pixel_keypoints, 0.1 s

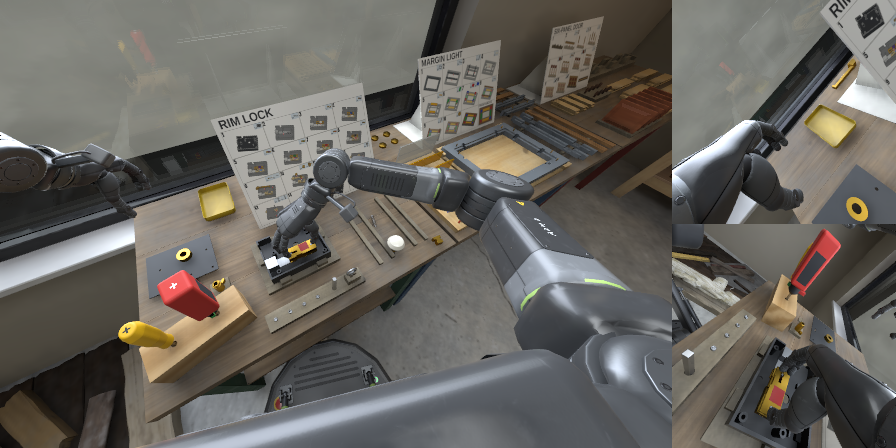R -90 55 573, 1 60 80, -88 38 -28, 57, tips 14 13 125, 23 84 126, 6 87 126, -11 43 56, -22 42 51. L -449 -58 506, -1 58 82, 19 80 -57, 66, tips 15 -6 124, 23 -87 125, 7 -87 125, -10 -40 66, -21 -39 59. Base. Head -11 51. Camera 557, 2 -58 -82

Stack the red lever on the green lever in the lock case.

R456488507475524502453539510t503524496i499490499m499486498r500500500l500500500 L254394501296480505307441497t500500500i500500500m500500500r500500500l500500500 B500500500
